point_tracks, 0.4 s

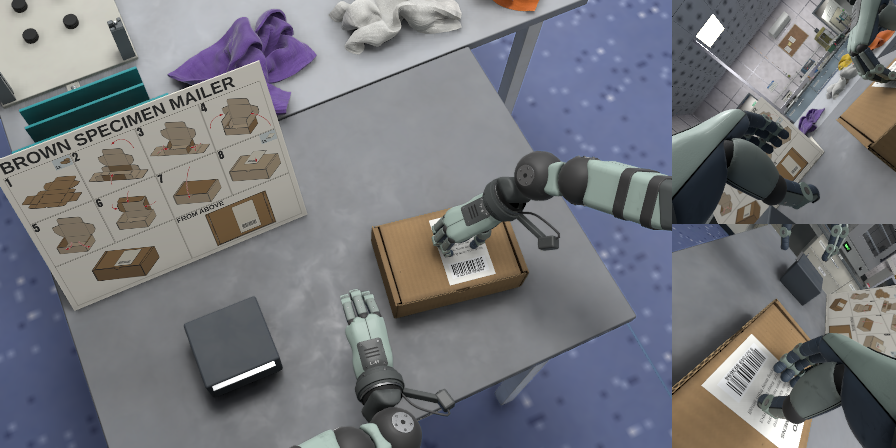R 200 36 1296, 2 41 91, -98 21 -7, 27, tips 13 19 104, 17 59 105, 3 58 105, -10 59 102. L 44 141 1189, -13 -20 97, 21 95 22, 59, tips 12 -4 105, 18 -75 105, 3 -76 105, -11 -76 102. Base. Camera 1287, -2 -40 -92
0: (470.0, 213.8, 1.186)
1: (474.5, 242.6, 1.297)
2: (446.0, 248.8, 1.294)
3: (0.013, 0.019, 0.104)
4: (0.017, 0.059, 0.105)
5: (0.003, 0.058, 0.105)
6: (-0.010, 0.059, 0.102)
10: (380.0, 347.4, 1.072)
11: (370.7, 344.1, 1.198)
12: (359.7, 293.9, 1.180)
13: (0.012, -0.004, 0.105)
14: (0.018, -0.075, 0.105)
15: (0.003, -0.076, 0.105)
16: (-0.011, -0.076, 0.102)
base: (0.000, 0.000, 0.000)

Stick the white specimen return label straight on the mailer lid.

0: (480.0, 233.4, 1.167)
1: (483.6, 261.4, 1.277)
2: (454.9, 267.7, 1.274)
3: (0.013, 0.020, 0.104)
5: (0.003, 0.060, 0.105)
6: (-0.010, 0.060, 0.102)
10: (380.4, 347.3, 1.072)
11: (371.1, 343.9, 1.198)
12: (360.0, 293.8, 1.180)
